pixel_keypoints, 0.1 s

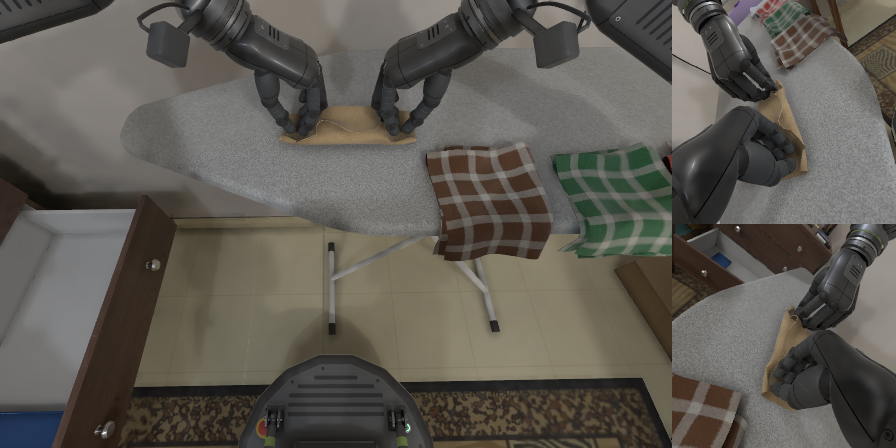R 93 -141 424, -1 47 88, -100 -8 4, 2, tips 15 38 125, 21 56 125, 4 55 124, -13 56 121, -28 58 110. L -57 -143 429, 0 48 88, -100 9 -5, 3, tips 15 -38 124, 21 -56 125, 4 -55 125, -13 -57 121, -28 -58 109. Base. Head 0 49. Camera 1207, 0 -48 -88

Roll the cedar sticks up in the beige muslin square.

R587224503575353502556351502t500500500i500500499m500503501r500500500l500500500 L444225501450352501466350501t500500500i500499500m499499501r500500500l500500500 B500500500 E500500
